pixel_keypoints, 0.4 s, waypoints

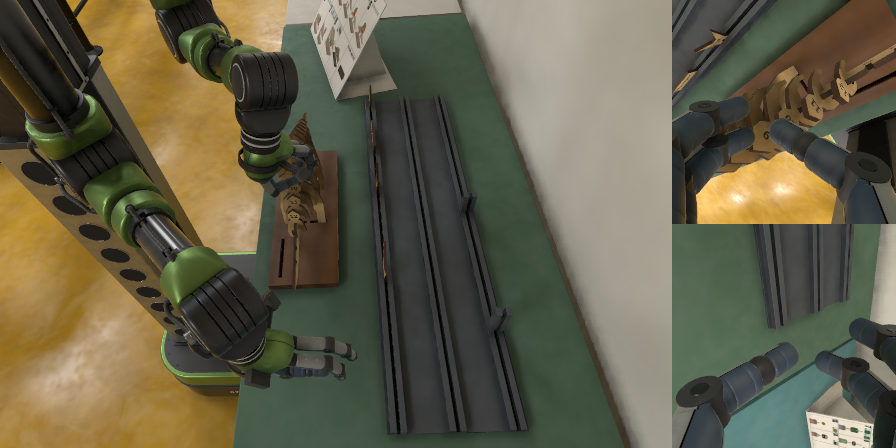R -21 220 641, 69 43 59, 72 -41 -55, 23, tips 0 1 141, 12 52 147, -12 29 147. L -78 -80 785, 27 26 93, -60 80 -5, 12, tips 0 -1 141, 12 -32 147, -12 -28 147. Base. Camera 810, -7 -59 -80

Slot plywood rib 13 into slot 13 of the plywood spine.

R422686500474720502496710498t500500500i500500500m500500500 L439289636473349599482336591t500500500i500500500m500501500 B500500500
